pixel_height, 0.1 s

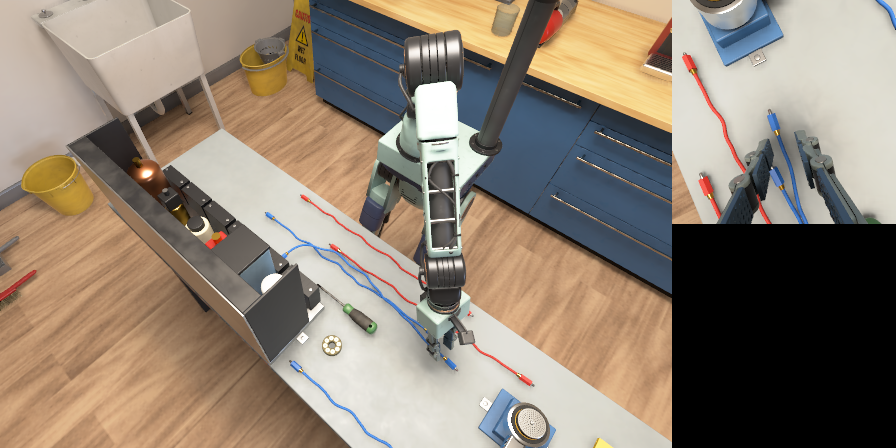R 228 903 280, 15 97 -20, -80 0 -60, 32. Base. Camera 976, -2 82 57, 100 2 0

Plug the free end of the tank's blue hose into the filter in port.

R450354063499492499500 B500500500
